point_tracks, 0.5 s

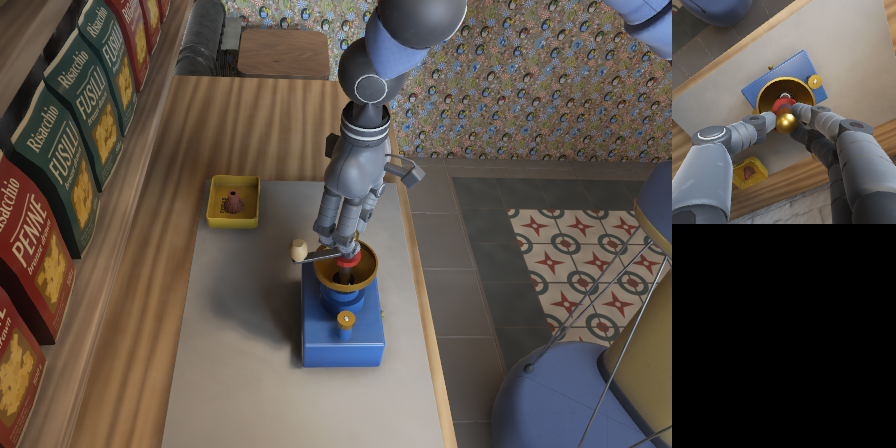R 22 11 822, -7 69 72, -52 59 -62, 16, tips 0 -20 176, 15 18 177, -15 18 177. Camera 843, 7 -69 -72
0: (358.1, 167.7, 0.736)
1: (356.0, 223.1, 0.833)
2: (343.6, 237.7, 0.811)
3: (0.000, -0.020, 0.176)
4: (0.015, 0.018, 0.177)
5: (-0.015, 0.018, 0.177)

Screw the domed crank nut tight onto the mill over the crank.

0: (357.3, 168.3, 0.736)
1: (359.9, 226.8, 0.829)
2: (338.4, 234.8, 0.815)
3: (0.000, -0.022, 0.176)
4: (0.015, 0.019, 0.177)
5: (-0.015, 0.020, 0.177)
